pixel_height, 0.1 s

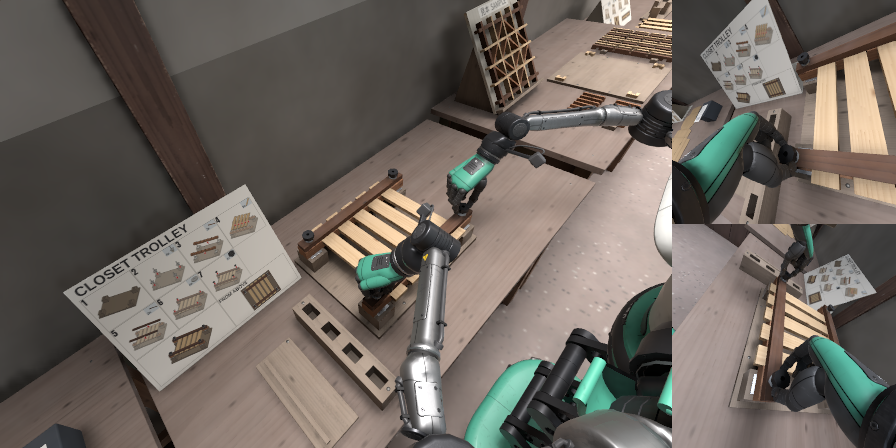R 274 623 607, 1 100 0, -91 0 -42, 14, tips 14 26 125, 15 66 126, 7 44 73, -10 40 65, -21 39 59. L 26 623 375, 1 100 -1, 97 -1 -23, 13, tips 15 -28 124, 15 -67 125, 6 -45 63, -10 -43 56, -22 -42 51. Base. Camera 758, -7 73 68, 99 10 0

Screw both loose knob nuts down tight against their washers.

R462206136500547501486t502523493i503480494m500500497r500500497l501500498 L375287136501555500487t501481495i503519494r500500500l501501501 B500500500
